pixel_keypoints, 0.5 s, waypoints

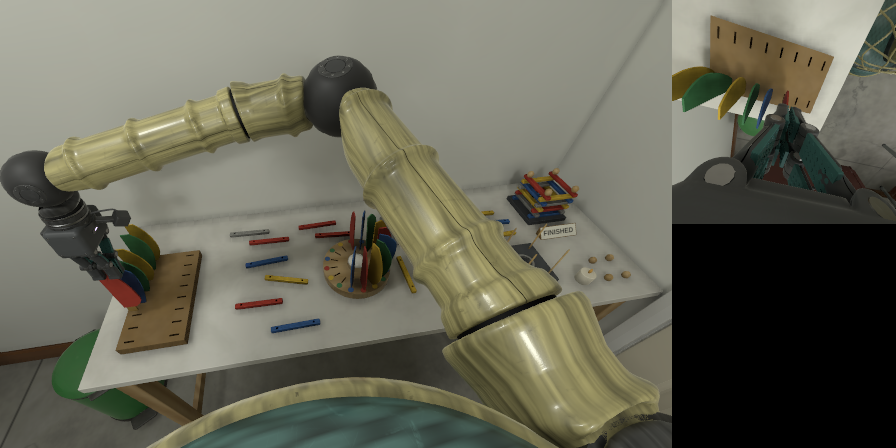R -476 96 636, -7 72 69, 15 69 -71, 2. Base. Camera 730, 0 -69 -73

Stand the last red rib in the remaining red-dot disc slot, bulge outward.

R235416352272492375266500380
